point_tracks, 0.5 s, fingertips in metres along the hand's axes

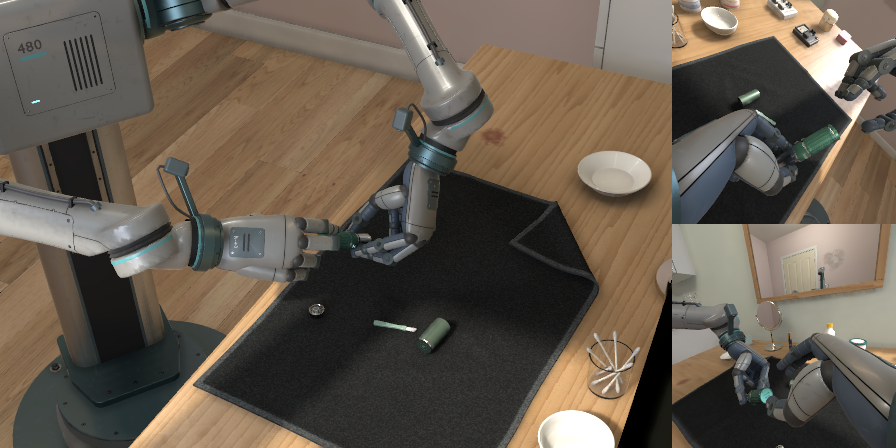R -30 15 1253, 49 6 87, 87 1 -49, 40, tips 15 20 122, 24 75 123, 6 75 123, -8 31 78, -19 32 71. L 31 24 1356, -80 43 42, -35 -90 24, 12, tips 14 -32 122, 24 -59 122, 6 -59 122, -8 -28 65, -17 -31 56. Camera 961, -5 -77 -63
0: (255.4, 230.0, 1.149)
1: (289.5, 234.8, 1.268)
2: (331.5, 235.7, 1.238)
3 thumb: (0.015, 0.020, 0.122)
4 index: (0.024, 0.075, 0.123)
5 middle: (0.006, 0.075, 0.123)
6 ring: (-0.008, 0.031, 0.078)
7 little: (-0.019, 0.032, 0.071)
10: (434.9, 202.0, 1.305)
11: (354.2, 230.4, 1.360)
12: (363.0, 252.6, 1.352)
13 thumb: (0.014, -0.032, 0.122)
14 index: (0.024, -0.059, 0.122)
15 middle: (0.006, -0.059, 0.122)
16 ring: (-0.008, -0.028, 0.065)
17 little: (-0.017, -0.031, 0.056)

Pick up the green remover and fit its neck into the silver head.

0: (247.9, 230.9, 1.172)
1: (291.1, 235.8, 1.287)
2: (329.8, 236.4, 1.252)
6 ring: (-0.008, 0.031, 0.077)
7 little: (-0.018, 0.032, 0.071)
10: (435.0, 201.9, 1.305)
11: (355.9, 234.5, 1.358)
12: (361.4, 248.3, 1.353)
13 thumb: (0.017, -0.050, 0.115)
14 index: (0.022, -0.051, 0.120)
15 middle: (0.006, -0.052, 0.119)
16 ring: (-0.008, -0.028, 0.063)
17 little: (-0.017, -0.031, 0.057)
